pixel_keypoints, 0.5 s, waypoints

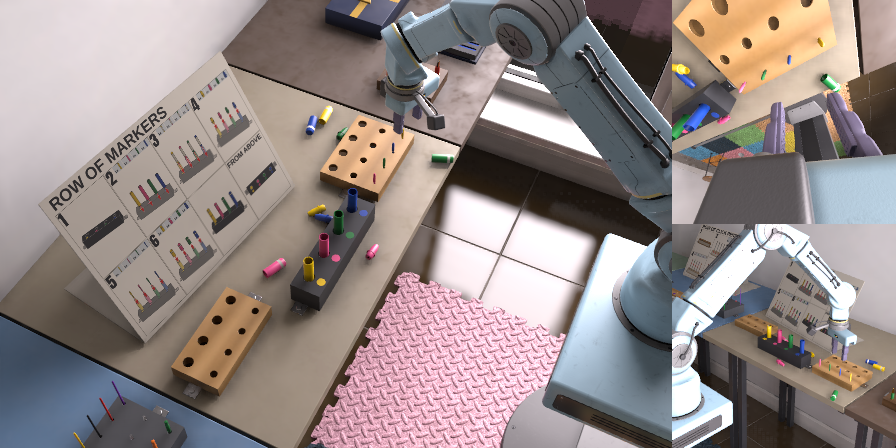R 119 -182 1513, -1 61 79, 69 -57 45, 43. Base. Camera 1207, 0 -61 -79

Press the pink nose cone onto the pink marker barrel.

R541424447529510448546474453 B500500500
